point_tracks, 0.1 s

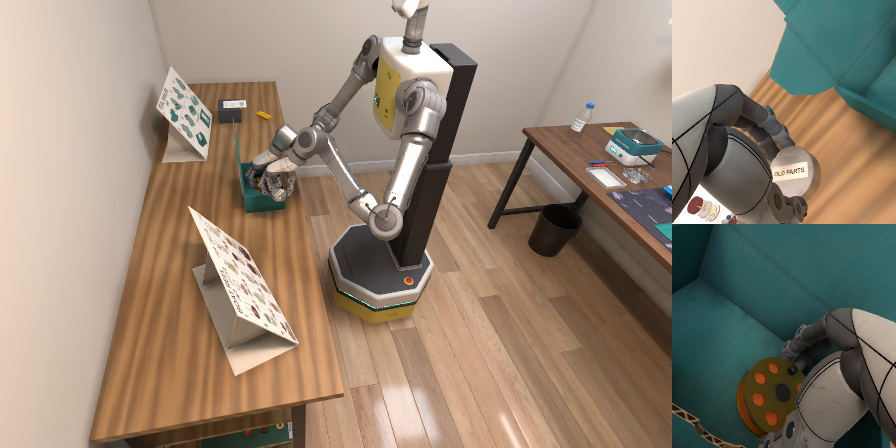R -307 -175 1608, -6 72 69, -96 14 -23, 72, tips 11 7 134, 26 95 135, 7 94 136, -11 46 60. L -196 -108 1307, -7 81 58, 100 7 2, 45, tips 13 -18 134, 26 -80 135, 7 -79 134, -11 -47 60. Base. Camera 1022, 6 -72 -69
0: (260.0, 157.6, 1.525)
1: (273.0, 180.2, 1.618)
2: (251.2, 182.8, 1.597)
3: (0.011, 0.007, 0.134)
4: (0.026, 0.095, 0.135)
5: (0.007, 0.094, 0.136)
6: (-0.011, 0.046, 0.060)
10: (276.9, 159.7, 1.236)
11: (287.2, 192.1, 1.307)
12: (268.2, 190.7, 1.306)
13: (0.013, -0.018, 0.134)
14: (0.026, -0.080, 0.135)
15: (0.007, -0.079, 0.134)
16: (-0.011, -0.047, 0.060)
base: (0.000, 0.000, 0.000)

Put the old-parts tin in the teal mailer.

0: (259.8, 157.3, 1.524)
1: (273.0, 179.9, 1.617)
2: (251.0, 182.5, 1.596)
3: (0.012, 0.006, 0.134)
5: (0.007, 0.095, 0.136)
6: (-0.011, 0.045, 0.061)
10: (276.9, 159.7, 1.236)
11: (285.1, 191.9, 1.307)
12: (270.3, 190.9, 1.306)
13: (0.013, -0.034, 0.131)
14: (0.025, -0.073, 0.134)
15: (0.007, -0.072, 0.132)
